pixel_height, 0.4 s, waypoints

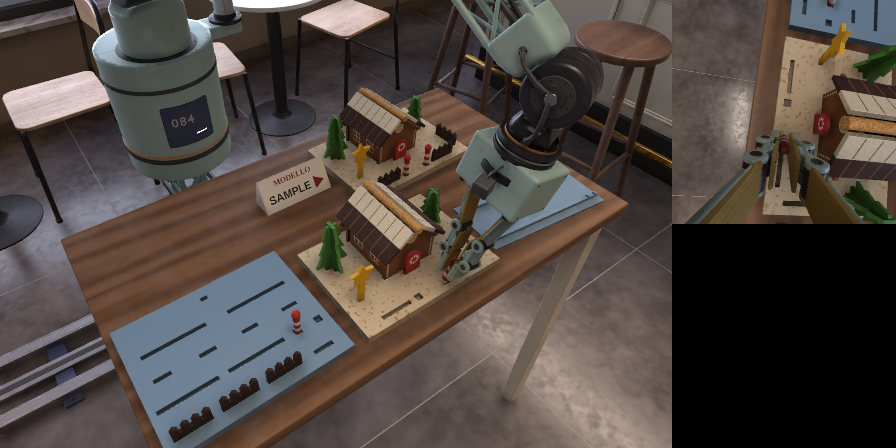R 194 660 575, -26 97 -2, -55 -13 82, 12. Base. Camera 723, -1 70 71, 100 1 0

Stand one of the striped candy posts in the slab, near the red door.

R452263060501500487488
